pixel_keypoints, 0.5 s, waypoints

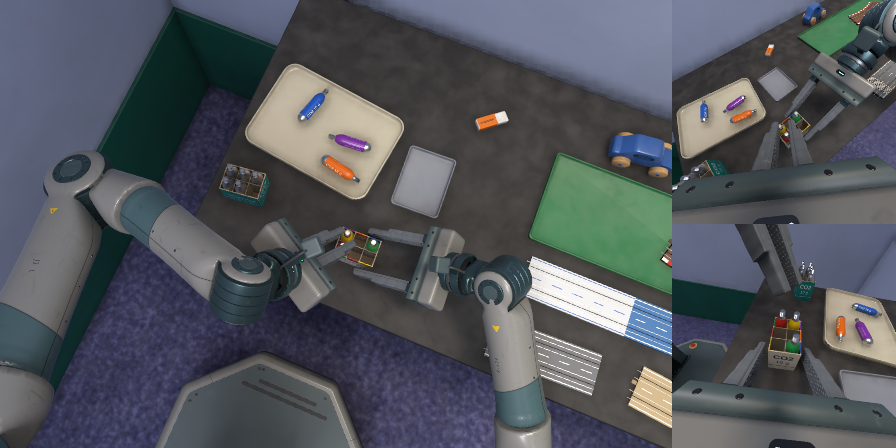R 61 54 1025, -74 -14 66, 35 -91 20, 68. L 9 28 928, 50 -21 84, 61 78 -16, 17. Camera 1050, 0 -21 -98

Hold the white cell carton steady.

R588562501526568503538519499 L465553500
